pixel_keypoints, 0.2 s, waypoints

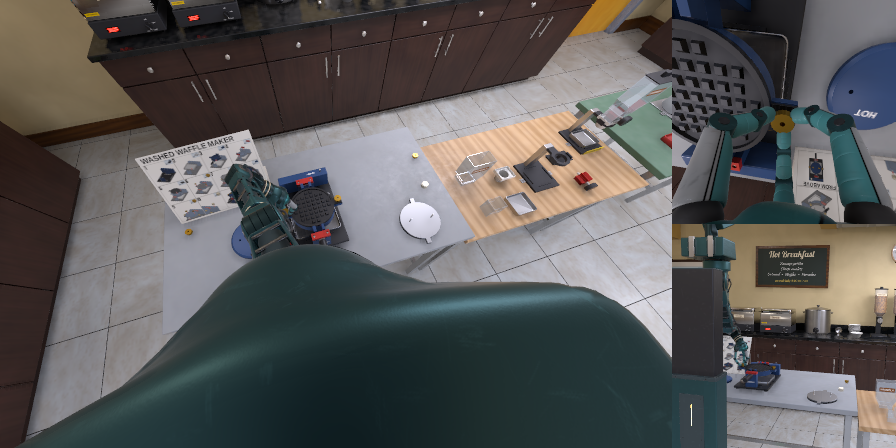R -201 -49 878, 9 37 92, -99 -7 12, 21, tips 0 -20 152, 15 9 151, -16 9 152. Base. Camera 905, 0 -43 -90

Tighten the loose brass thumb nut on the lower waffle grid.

R439460497451482499446478501t500511495i489493495m514492492 B500500500
